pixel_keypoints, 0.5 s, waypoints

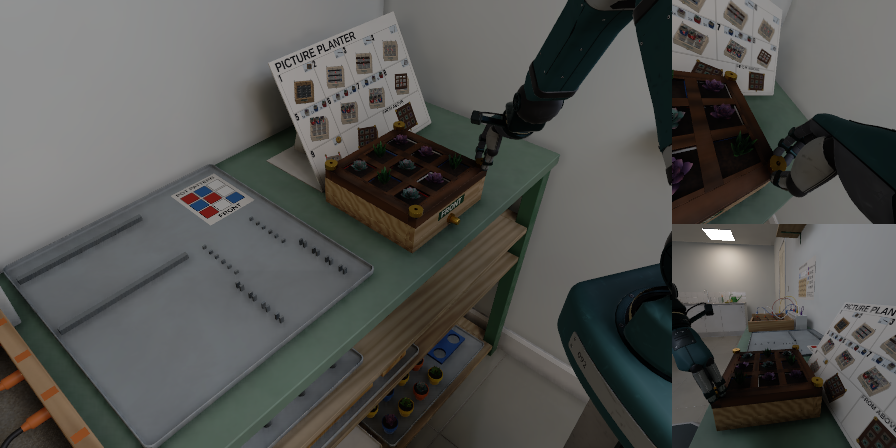R 309 -133 1119, -18 72 67, 20 -64 75, 16, tips 11 32 123, 24 64 125, 5 62 125. Base. Camera 730, -1 -76 -65

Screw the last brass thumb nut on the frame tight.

R675334497645407506646400495t512529488i497484494m500487494 B500500500
